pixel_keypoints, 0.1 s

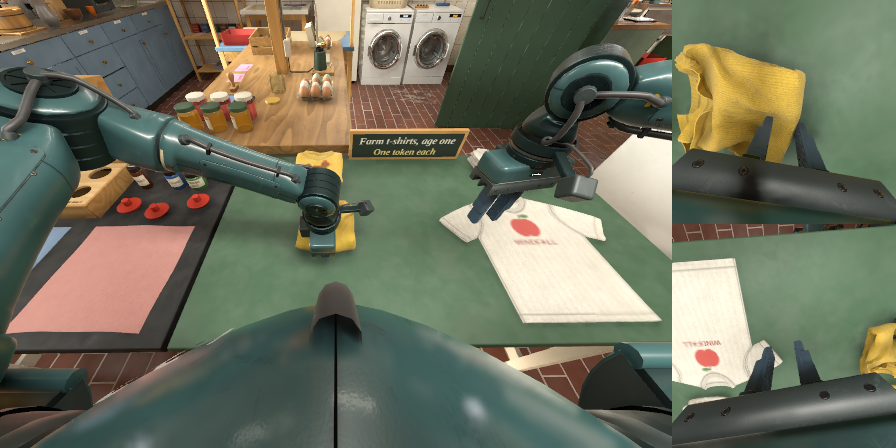R 267 -18 402, -1 64 77, -98 13 -12, 28. L -26 50 530, 0 47 88, 2 88 -47, 31. Base. Head 0 50. Camera 456, 0 -64 -77

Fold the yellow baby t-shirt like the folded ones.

R692396501 L486493509488542511488518502 B500500500
